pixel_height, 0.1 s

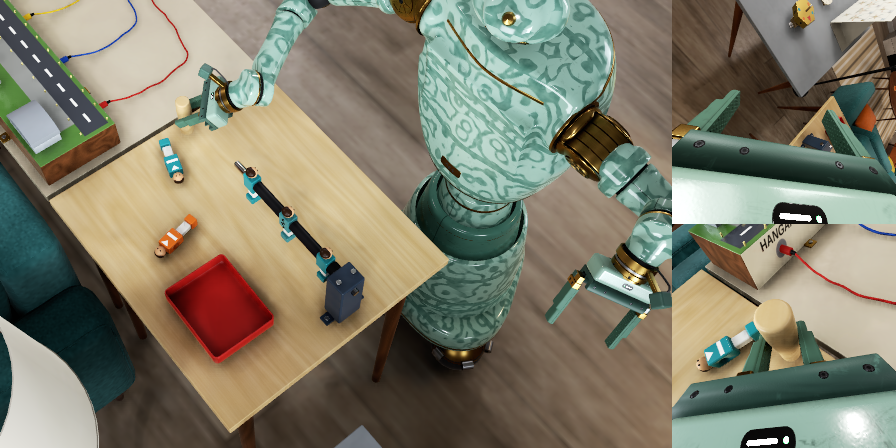R -275 1634 1187, -82 57 3, 4 -1 100, 33. L 463 1292 539, -43 77 -47, -90 -38 20, 110. Base. Camera 1688, 4 87 49, 100 -5 0

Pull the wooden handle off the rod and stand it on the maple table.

R182115052500500499467 L582327397 B500500500
